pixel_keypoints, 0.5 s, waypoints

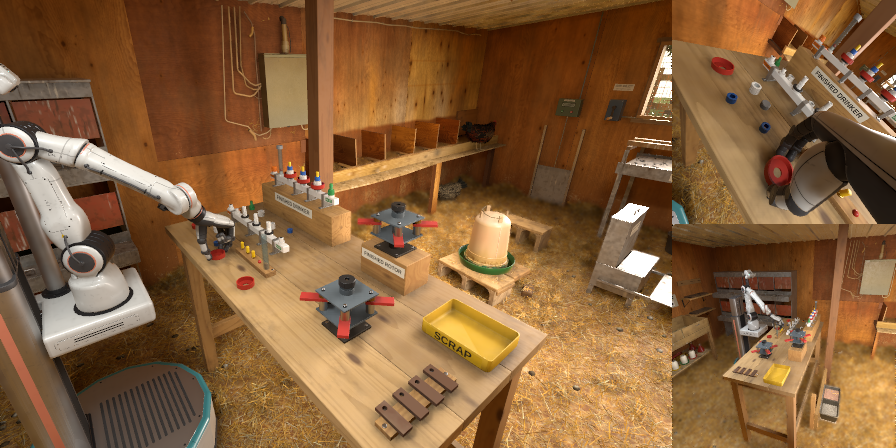R -452 102 1327, 0 91 41, 44 -37 82, 52, tips 21 29 177, 34 102 178, 9 103 178, -14 57 93, -31 55 84. Base. Camera 1522, 0 -91 -41

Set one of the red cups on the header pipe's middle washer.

R376495500375544505385534495t501515497i499493499m500494499r500500494l502501494
